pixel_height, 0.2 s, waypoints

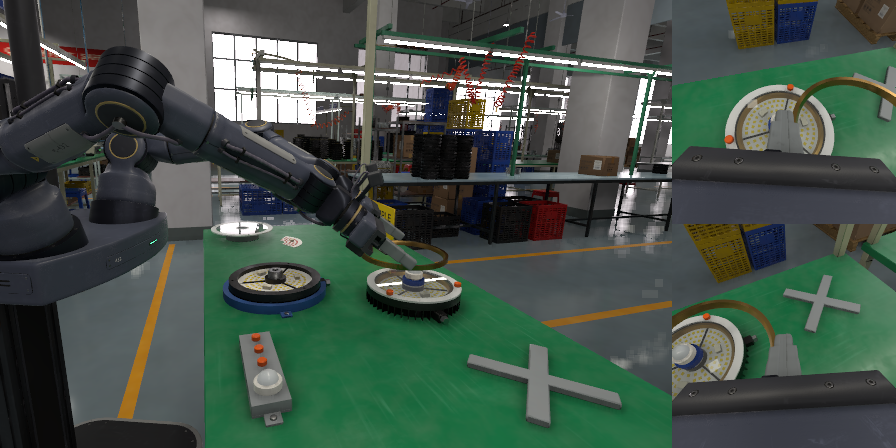R 140 224 675, 82 58 -6, -7 -2 -100, 0. L 152 224 875, 82 57 -2, -4 1 -100, 0. Base. Camera 385, 1 22 97, 100 -3 0

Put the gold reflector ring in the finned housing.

R407259162502499500500 L397234162499503500500 B389542537
